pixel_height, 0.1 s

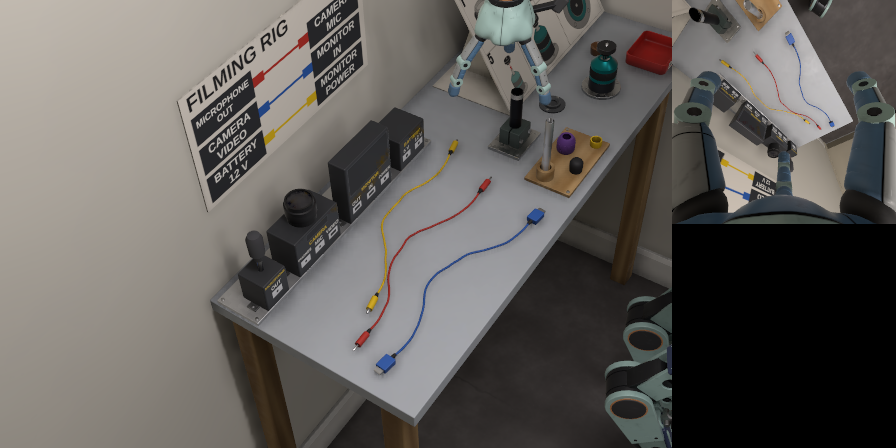R 179 972 1214, 0 100 0, -25 0 -97, 142, tips 0 -82 147, 71 41 147, -71 41 147. Base. Camera 1309, -7 73 68, 100 9 0

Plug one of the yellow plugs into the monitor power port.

R502076338500500500500 B519481500
